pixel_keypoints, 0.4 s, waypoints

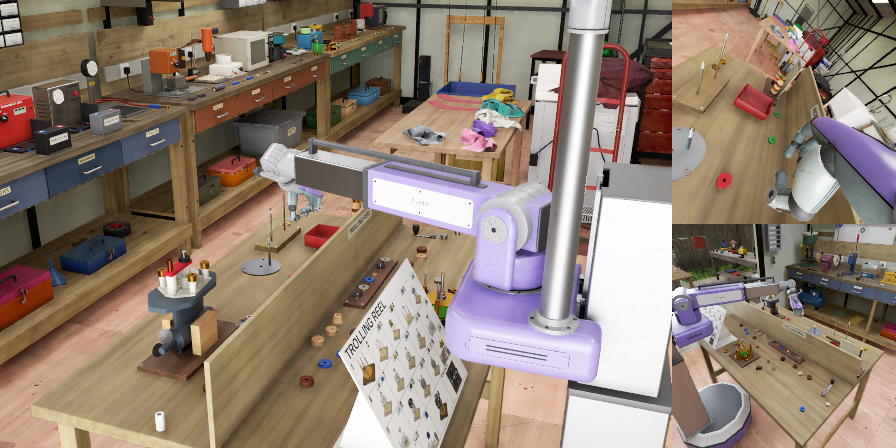R -92 -12 2025, 1 94 35, 64 -28 72, 6, tips 17 30 103, 18 65 105, 6 35 85, -9 31 77, -18 32 69. Base. Camera 907, 0 -93 -36

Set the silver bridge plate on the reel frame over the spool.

R449443522449504522452501521t500502500i500497499m500500500r500500499l501500500 B500500500
